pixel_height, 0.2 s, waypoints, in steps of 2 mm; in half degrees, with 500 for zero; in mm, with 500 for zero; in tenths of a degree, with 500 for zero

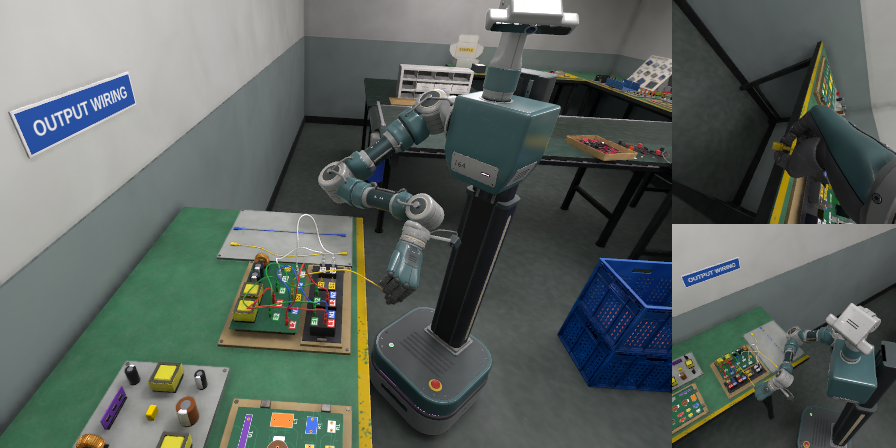R 156 604 622, -42 91 2, -5 0 -100, 0, tips 15 39 123, 17 51 124, 7 44 67, -10 41 59, -22 41 53. Base. Camera 1425, 3 54 84, 100 -5 0

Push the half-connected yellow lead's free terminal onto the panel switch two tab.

R389301405t500503499i500497499m500500500r500500501l501500500 B500500500
